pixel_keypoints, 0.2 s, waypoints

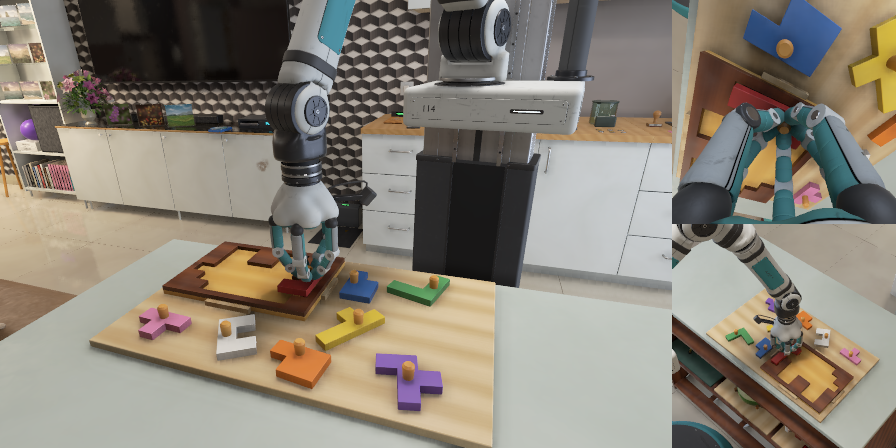R -45 73 664, 3 92 39, -72 29 -63, 9, tips 0 -12 146, 12 -4 146, 7 10 146, -8 10 146, -11 -4 146. Camera 376, -3 -92 -38

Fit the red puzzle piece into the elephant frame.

R467467503476566499467574507t500513492i483506489m489486489r511486488l517506489
